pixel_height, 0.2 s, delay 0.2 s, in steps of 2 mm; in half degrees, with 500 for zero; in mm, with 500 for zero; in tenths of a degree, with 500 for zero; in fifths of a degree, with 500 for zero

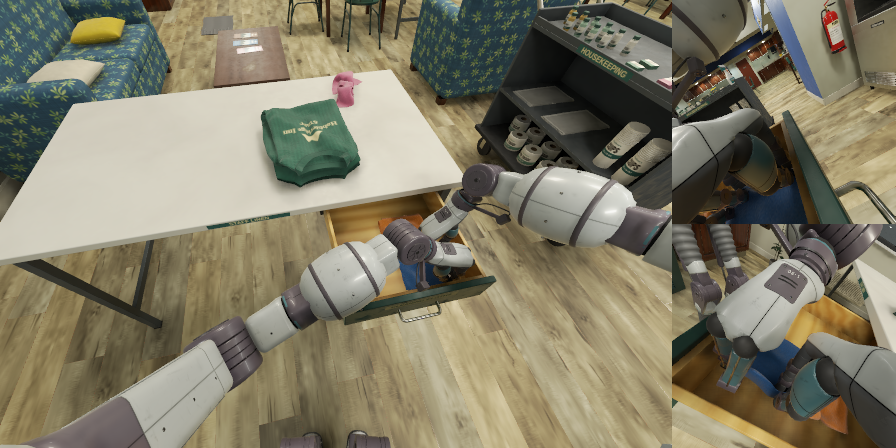R 306 714 412, 20 98 -3, -96 19 -21, 0, tips 23 42 153, 30 63 155, 6 62 153. L 327 709 315, 24 97 -2, -95 23 -21, 1, tips 20 -43 154, 30 -62 155, 5 -65 154. Base. Head 0 55. Camera 1426, 0 82 57, 100 0 0

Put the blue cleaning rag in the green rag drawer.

R435246356500500500517t498497500i500515500m500514502 L450274358500500500518t502504499i500482499m500487500 B500500500 E500499
